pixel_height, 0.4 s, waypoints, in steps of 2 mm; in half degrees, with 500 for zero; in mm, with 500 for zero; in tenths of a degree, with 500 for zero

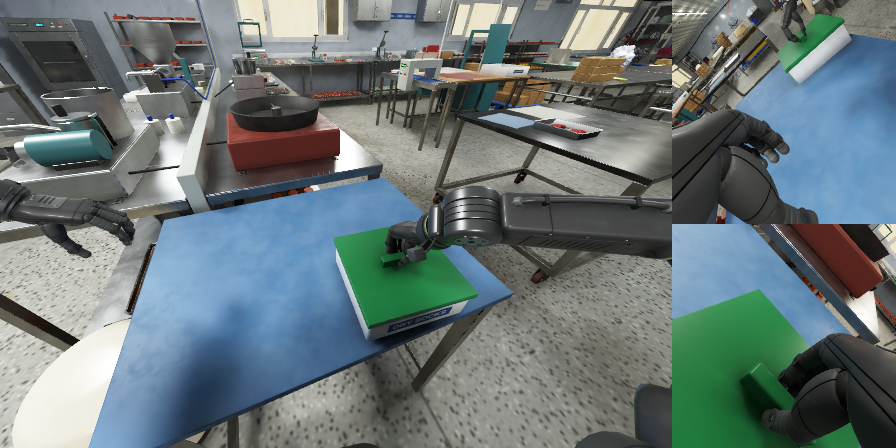R 133 368 323, 0 100 -1, -43 0 90, 13, tips 13 26 104, 17 52 105, 3 51 105, -10 48 102, -23 48 92. L -426 297 291, 13 99 5, -91 14 -38, 55, tips 13 -5 105, 18 -73 105, 3 -73 105, -11 -73 102, -23 -75 92. Base. Camera 1260, 0 64 77, 100 0 0

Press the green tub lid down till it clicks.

R396258445500500500506t500496500i500503500m500504500r500503500l500503500 L104245481500500500501t500500501i500499500m500500500l500500500 B500500500
